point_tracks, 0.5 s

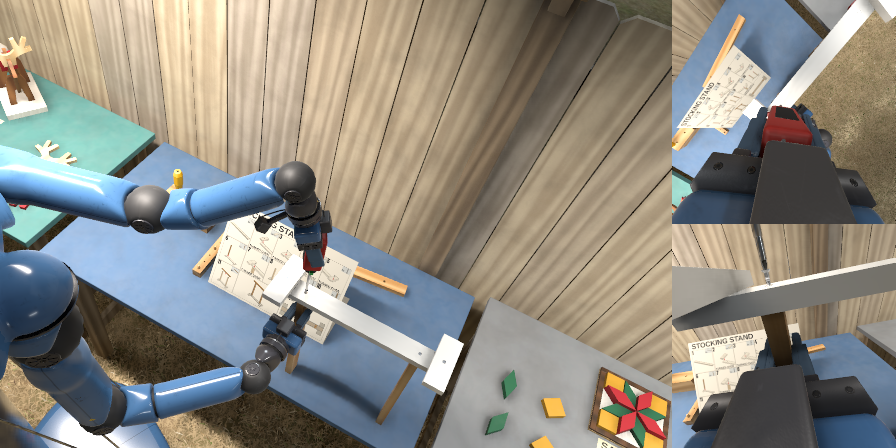R -77 203 1378, 48 -63 60, 86 46 -21, 23. L -41 58 1180, 15 61 78, 4 79 -62, 46. Base. Camera 1544, 15 -62 -77
0: (278.0, 340.9, 1.306)
1: (296.8, 300.1, 1.383)
2: (311.4, 308.5, 1.374)
10: (305.2, 215.7, 1.086)
11: (316.2, 263.1, 1.159)
12: (315.6, 237.9, 1.200)
base: (0.000, 0.000, 0.000)

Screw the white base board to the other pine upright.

0: (278.0, 341.0, 1.307)
1: (300.7, 302.3, 1.381)
2: (307.5, 306.3, 1.377)
10: (304.5, 218.8, 1.095)
11: (315.3, 263.7, 1.171)
12: (314.9, 242.4, 1.206)
